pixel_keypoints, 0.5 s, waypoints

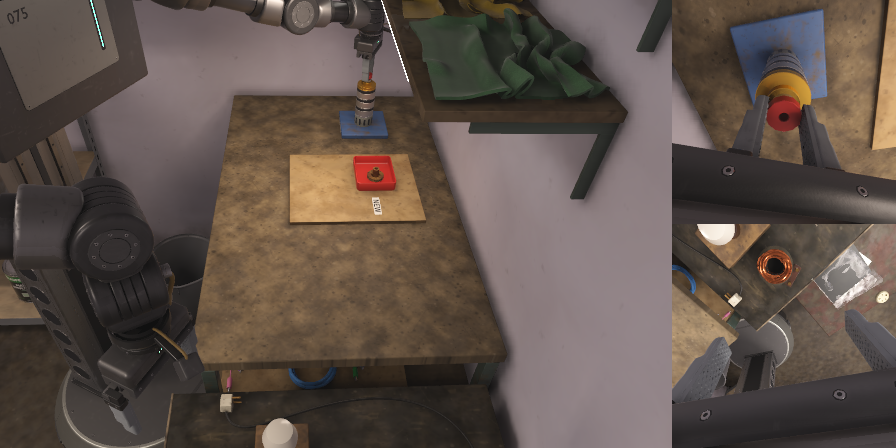R -233 218 701, -4 73 68, -42 61 -68, 110. L 96 -457 1592, -4 74 68, -34 63 -70, 30. Base. Camera 929, 4 -73 -68

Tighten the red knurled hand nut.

R307661500 L534218500527276510534276489 B500500500
